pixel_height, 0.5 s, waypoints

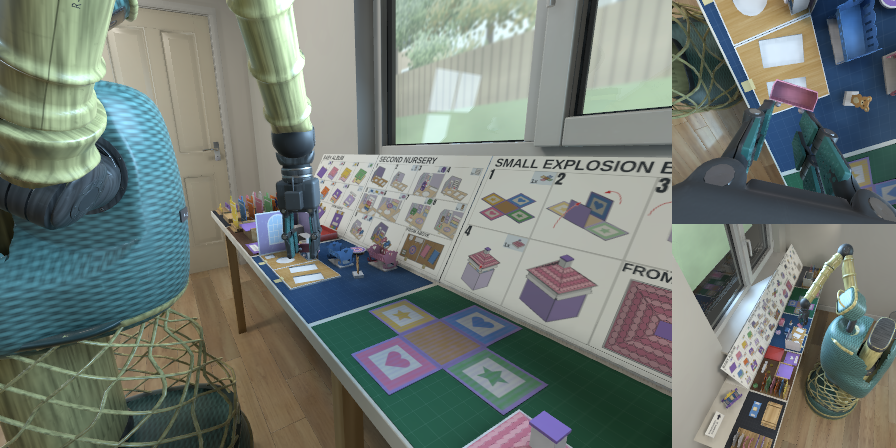R -81 213 653, 1 100 3, 99 0 -15, 36. Camera 304, -1 24 97, 100 5 0

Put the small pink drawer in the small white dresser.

R281235091501576500496
